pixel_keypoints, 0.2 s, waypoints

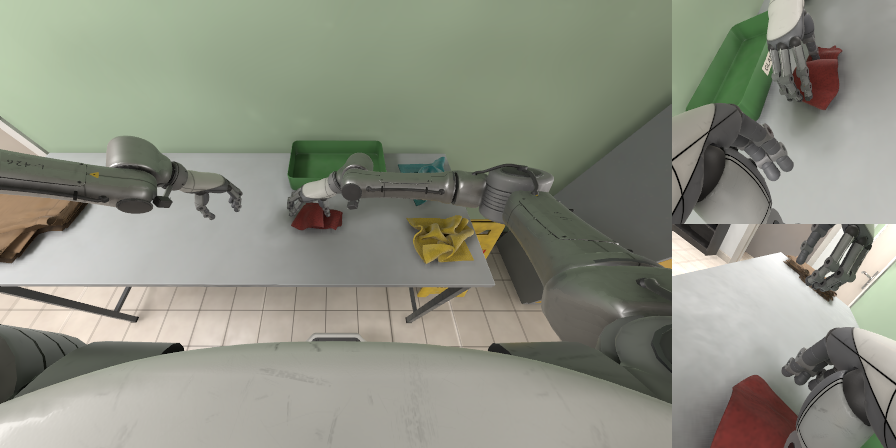R -87 -36 747, -19 52 83, -98 -12 -15, 104, tips 9 -9 133, 25 111 135, 6 112 136, -12 112 131. L -322 -37 641, -10 61 79, -76 46 -45, 50, tips 13 -18 134, 25 -84 135, 7 -84 135, -12 -84 132. Base. Head 0 57. Camera 1454, 0 -54 -84

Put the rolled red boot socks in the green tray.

R473449504490486500454481511t500500500i500501499m500500500r500500500 L373432500376486503398473497t500500500i500500500m500500501r500500500 E500500
